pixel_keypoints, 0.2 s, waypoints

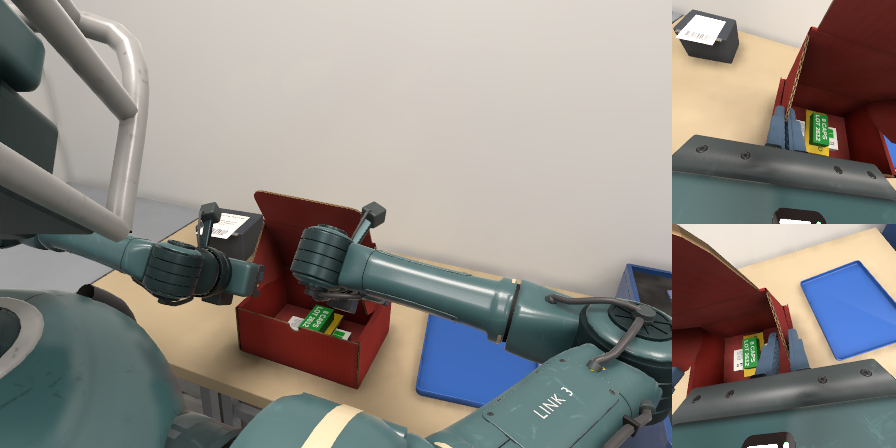R 47 98 726, 29 28 91, 91 20 -36, 14. L -136 84 794, 32 13 94, 92 17 -34, 2. Base. Camera 561, 2 -90 -44

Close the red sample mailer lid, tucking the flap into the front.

R506568474517587479538595479 L377570501422577502413574500 B500500500
